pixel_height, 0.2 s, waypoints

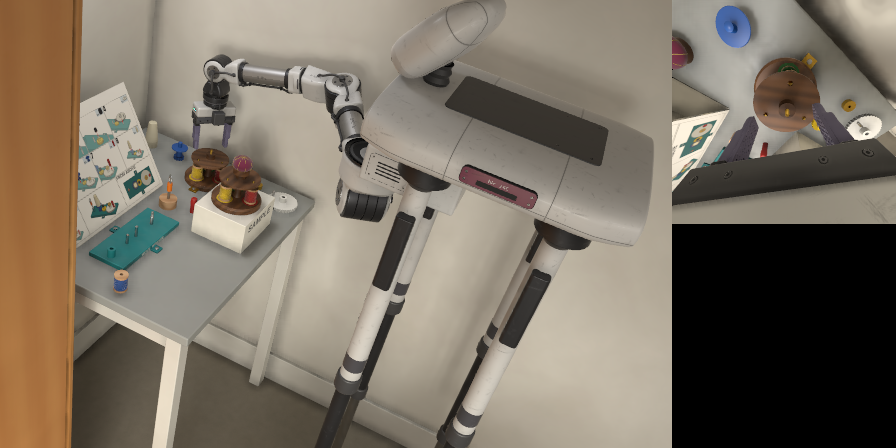R -122 1049 1787, 3 100 -6, 89 0 46, 76. Base. Camera 1170, 13 57 81, 97 -23 0

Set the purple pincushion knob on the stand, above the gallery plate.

R207139129497552499500 B500500500
